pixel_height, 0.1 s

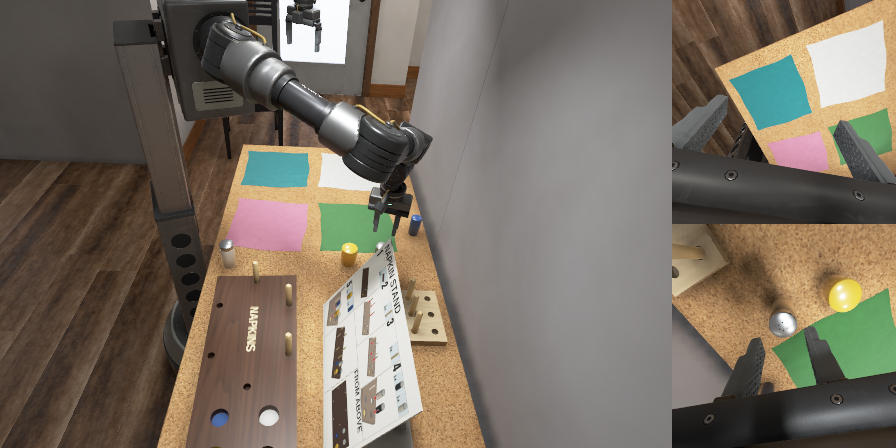R 188 770 891, -1 100 0, -97 -1 26, 42. L -86 487 1547, 0 100 0, 84 0 -54, 110. Base. Camera 934, 4 65 76, 100 -6 0

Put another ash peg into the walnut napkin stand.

R398234147501496499500 L302043447 B500500500
